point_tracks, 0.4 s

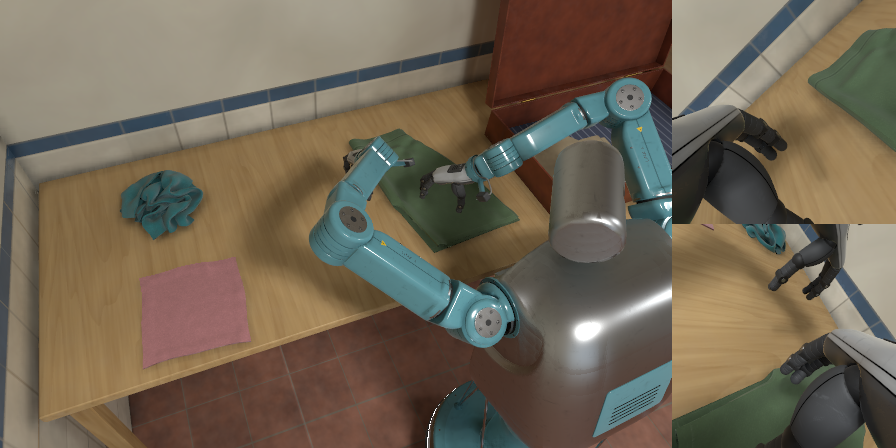R 272 -60 1318, -2 62 78, -85 -42 32, 84, tips 15 -2 124, 22 97 126, 4 96 126. L 63 -108 1344, -1 62 79, 40 72 -56, 84, tips 15 2 124, 21 -96 125, 4 -96 125. Base. Camera 1115, 0 -63 -78
0: (449.3, 166.8, 1.224)
1: (459.1, 208.1, 1.302)
2: (422.3, 191.8, 1.335)
3: (0.015, -0.002, 0.124)
4: (0.022, 0.097, 0.126)
5: (0.004, 0.096, 0.126)
10: (361.3, 148.4, 1.250)
11: (367.7, 195.4, 1.315)
12: (350.8, 168.9, 1.374)
13: (0.015, 0.002, 0.124)
14: (0.021, -0.096, 0.125)
15: (0.004, -0.096, 0.125)
base: (0.000, 0.000, 0.000)

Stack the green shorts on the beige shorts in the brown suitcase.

0: (454.7, 157.4, 1.247)
1: (463.3, 199.5, 1.322)
2: (428.4, 181.7, 1.360)
3: (0.015, -0.003, 0.124)
5: (0.004, 0.097, 0.126)
10: (361.3, 148.5, 1.251)
11: (367.7, 195.5, 1.316)
12: (350.7, 168.9, 1.374)
14: (0.021, -0.096, 0.126)
